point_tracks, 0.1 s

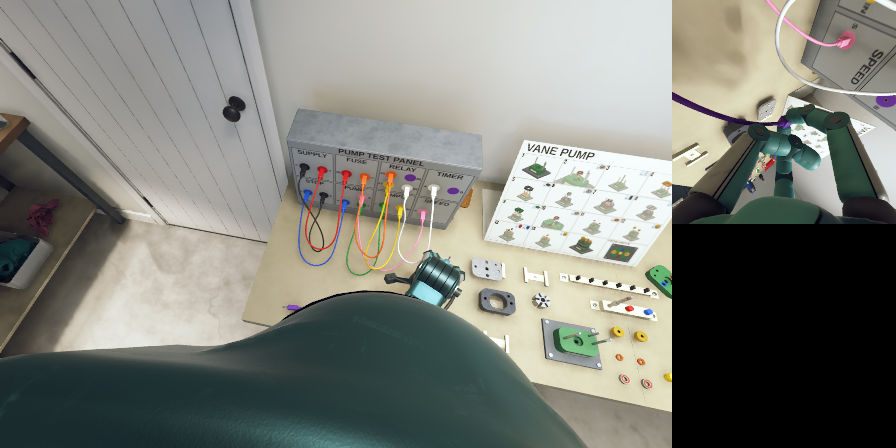R 261 106 795, 49 -21 85, 40 -81 -43, 20, tips 0 29 105, 10 6 148, -12 7 150. Base. Head 18 61. Camera 1713, 0 -49 -87
0: (429.5, 284.1, 0.694)
1: (437.0, 272.3, 0.804)
2: (446.0, 259.9, 0.786)
3: (0.000, 0.029, 0.105)
4: (0.010, 0.006, 0.148)
5: (-0.012, 0.007, 0.150)
base: (0.000, 0.000, 0.000)
head: (0.321, 1.057)

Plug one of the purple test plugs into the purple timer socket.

0: (440.2, 267.1, 0.685)
1: (442.5, 251.7, 0.796)
2: (447.1, 243.0, 0.785)
4: (-0.006, -0.003, 0.137)
5: (0.005, -0.003, 0.138)
head: (0.319, 1.056)
